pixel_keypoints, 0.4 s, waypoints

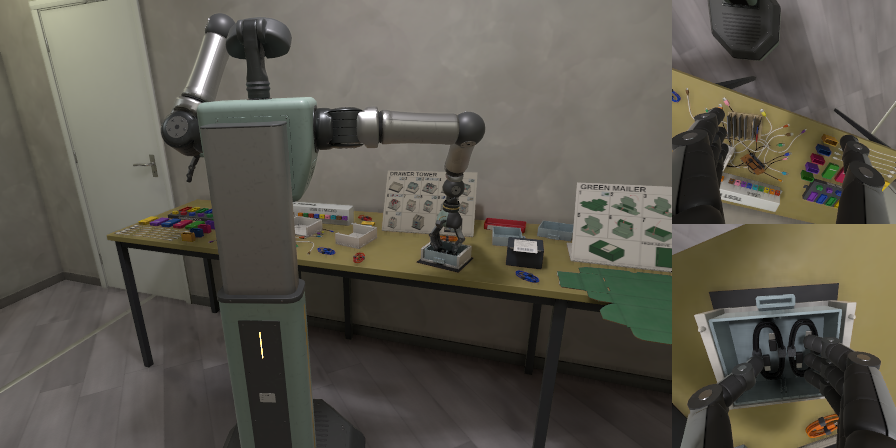R 421 85 1556, -1 93 37, -80 -23 55, 47, tips 0 -33 145, 23 31 146, 0 31 147, -23 31 147. L -498 -178 1584, 4 94 33, -100 1 9, 126, tips 0 76 145, 23 -74 147, 0 -74 147, -23 -74 147. Base. Camera 659, -4 -95 -32

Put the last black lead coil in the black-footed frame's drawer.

R610487503614534504597527503t500500500i500501500m500500500r500501500 L367384500354431500390430500 B500500500
